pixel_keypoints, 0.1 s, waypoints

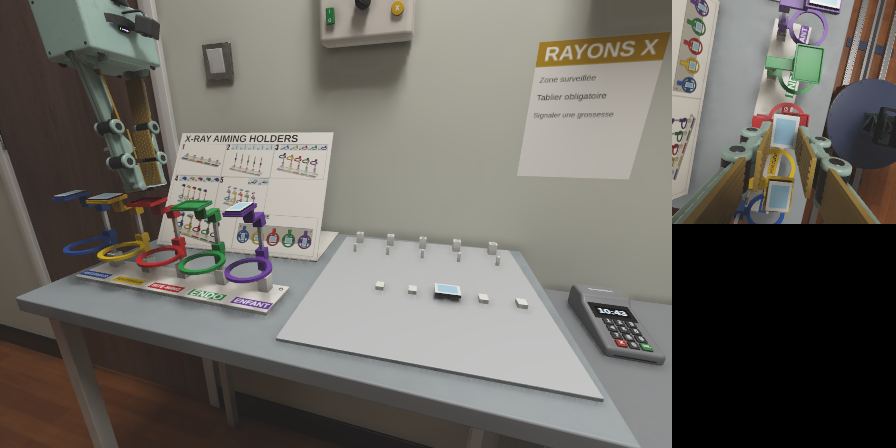R -313 -81 498, 14 96 25, -22 28 -94, 30. Camera 284, -1 -95 -31

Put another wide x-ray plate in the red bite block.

R285308500312424474303425529
